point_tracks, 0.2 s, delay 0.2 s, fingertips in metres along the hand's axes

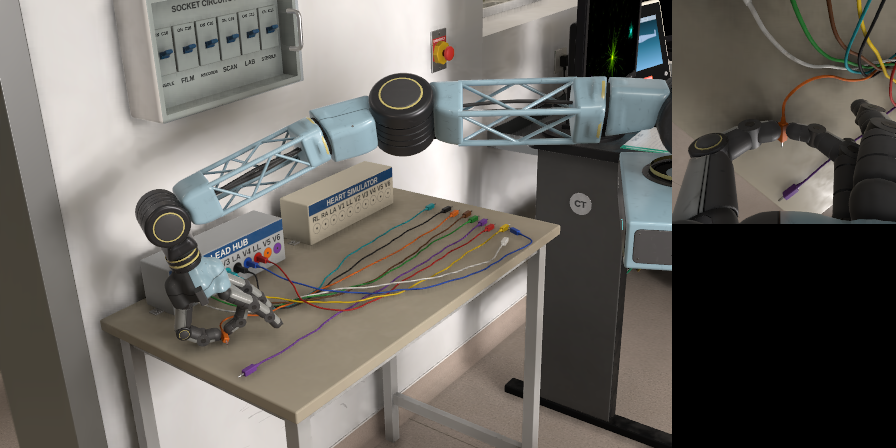R -211 208 1586, 31 79 53, 90 -43 11, 5, tips 0 -16 158, 30 96 176, 0 12 160, -30 98 175. Base. Camera 799, -6 -92 -38
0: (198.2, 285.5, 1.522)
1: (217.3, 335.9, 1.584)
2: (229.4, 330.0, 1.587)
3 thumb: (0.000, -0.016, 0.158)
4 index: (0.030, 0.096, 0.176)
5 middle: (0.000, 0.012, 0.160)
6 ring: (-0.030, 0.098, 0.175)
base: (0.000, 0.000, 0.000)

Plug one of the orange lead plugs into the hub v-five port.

0: (198.2, 285.7, 1.524)
1: (217.5, 335.9, 1.587)
2: (230.3, 329.5, 1.590)
3 thumb: (0.000, -0.017, 0.158)
5 middle: (0.000, 0.013, 0.160)
6 ring: (-0.030, 0.099, 0.174)
